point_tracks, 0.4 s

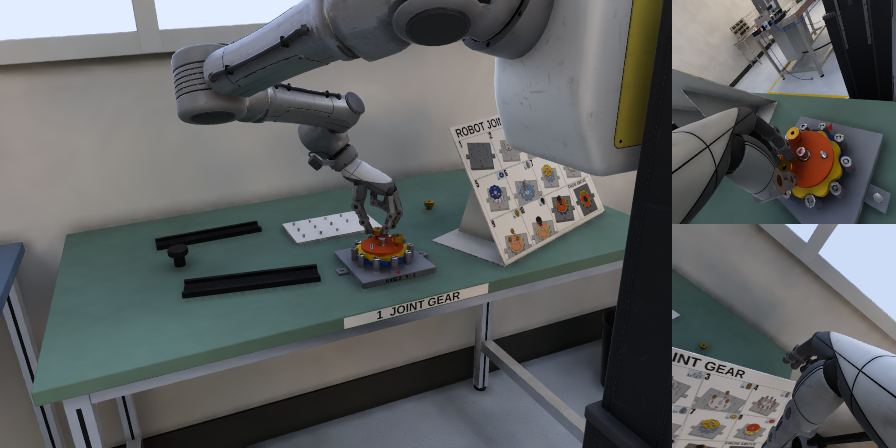R 508 -347 1229, 5 93 37, -35 -33 88, 104, tips 9 -10 133, 25 112 135, 7 113 135, -11 113 131. L 84 8 1164, 6 93 37, -98 -2 21, 15, tips 16 -36 134, 26 -67 135, 3 -69 135, -11 -45 62. Base. Camera 514, -5 -93 -37
0: (569.5, 9.0, 1.185)
1: (584.6, 69.2, 1.175)
2: (544.9, 64.7, 1.284)
3: (0.009, -0.010, 0.133)
4: (0.025, 0.112, 0.135)
5: (0.007, 0.113, 0.135)
6: (-0.011, 0.113, 0.131)
10: (373.2, 171.9, 1.120)
11: (366.7, 226.6, 1.167)
12: (383.3, 227.0, 1.160)
13: (0.016, -0.036, 0.134)
14: (0.026, -0.067, 0.135)
15: (0.003, -0.069, 0.135)
16: (-0.011, -0.045, 0.062)
base: (0.000, 0.000, 0.000)

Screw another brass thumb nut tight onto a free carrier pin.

0: (569.8, 9.2, 1.186)
1: (584.8, 69.4, 1.176)
2: (545.2, 64.8, 1.284)
10: (374.4, 168.8, 1.118)
11: (366.6, 224.7, 1.161)
12: (384.5, 223.0, 1.165)
13: (0.016, -0.035, 0.133)
14: (0.025, -0.070, 0.135)
15: (0.003, -0.072, 0.135)
16: (-0.011, -0.044, 0.063)
